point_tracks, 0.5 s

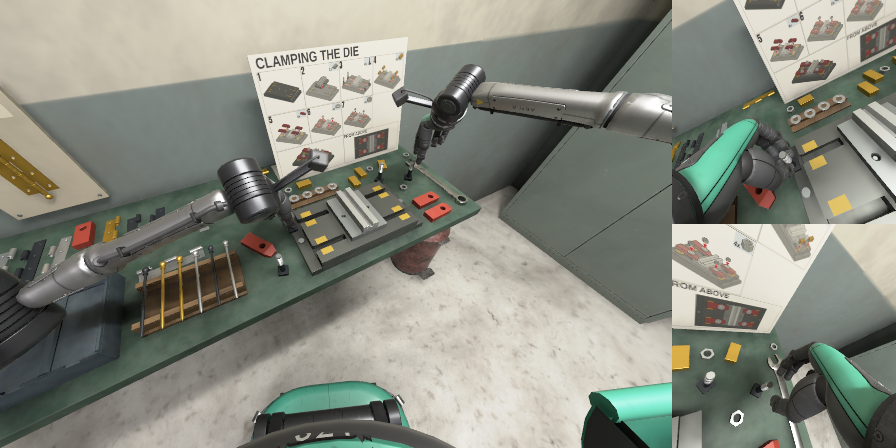R 228 -190 613, -1 65 76, 24 -74 63, 30, tips 15 24 124, 23 69 125, 7 69 125, -10 40 66, -22 39 60. L -104 -10 494, 21 55 81, 49 66 -57, 0, tips 15 -37 124, 24 -56 125, 6 -44 123, -10 -43 56, -22 -41 51. Base. Camera 427, 1 -65 -76
0: (433.7, 108.2, 0.521)
1: (418.4, 158.8, 0.597)
2: (418.5, 148.8, 0.628)
3: (0.015, 0.024, 0.124)
4: (0.023, 0.069, 0.125)
5: (0.007, 0.069, 0.125)
6: (-0.010, 0.040, 0.066)
7: (-0.022, 0.039, 0.060)
10: (262.0, 180.4, 0.396)
11: (289.6, 221.6, 0.488)
12: (286.2, 215.8, 0.499)
13: (0.015, -0.037, 0.124)
14: (0.024, -0.056, 0.125)
15: (0.006, -0.044, 0.123)
16: (-0.010, -0.043, 0.056)
17: (-0.022, -0.041, 0.051)
base: (0.000, 0.000, 0.000)

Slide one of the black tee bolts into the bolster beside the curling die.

0: (433.7, 108.2, 0.521)
1: (418.4, 158.7, 0.597)
2: (418.5, 148.8, 0.628)
4: (0.023, 0.068, 0.125)
5: (0.007, 0.070, 0.125)
6: (-0.010, 0.040, 0.067)
7: (-0.021, 0.039, 0.060)
10: (261.7, 178.2, 0.393)
11: (289.5, 220.1, 0.485)
12: (286.1, 214.2, 0.496)
13: (0.016, -0.048, 0.120)
14: (0.022, -0.048, 0.122)
15: (0.006, -0.042, 0.122)
16: (-0.010, -0.042, 0.056)
17: (-0.021, -0.041, 0.051)
base: (0.000, 0.000, 0.001)
